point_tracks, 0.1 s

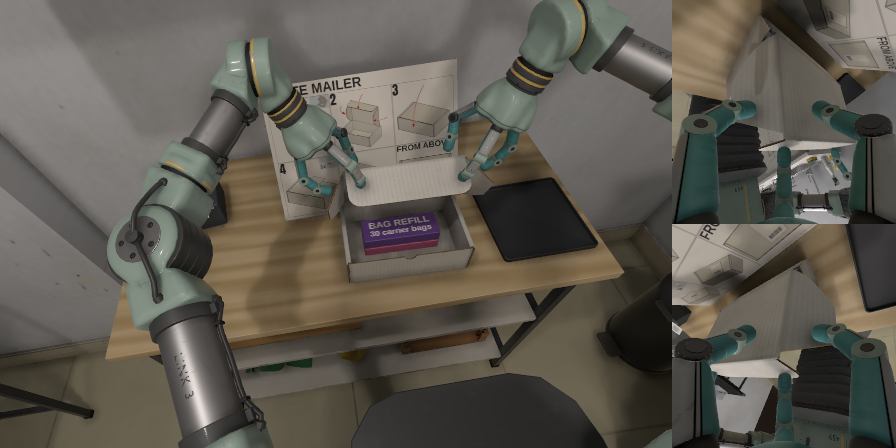R 236 -115 657, -31 64 70, 60 71 -38, 72, tips 0 -43 146, 37 21 147, -39 24 147. L 17 -87 664, 56 56 61, 29 -82 49, 69, tips 0 43 147, 37 -21 147, -36 -21 146. Base. Camera 695, -8 -59 -80
0: (508.9, 100.7, 0.573)
1: (447.9, 143.3, 0.675)
2: (485.3, 175.9, 0.640)
3: (0.000, -0.043, 0.146)
4: (0.037, 0.021, 0.147)
5: (-0.039, 0.024, 0.147)
10: (303.7, 127.8, 0.591)
11: (350.9, 157.4, 0.685)
12: (337.5, 194.3, 0.642)
13: (0.000, 0.043, 0.147)
14: (0.037, -0.021, 0.147)
15: (-0.036, -0.021, 0.146)
base: (0.000, 0.000, 0.000)

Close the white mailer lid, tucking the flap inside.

0: (503.2, 106.5, 0.581)
1: (445.1, 149.1, 0.683)
2: (481.0, 180.3, 0.646)
5: (-0.036, 0.020, 0.147)
10: (306.0, 135.5, 0.594)
11: (353.1, 162.6, 0.688)
12: (338.2, 200.9, 0.649)
15: (-0.037, -0.021, 0.146)
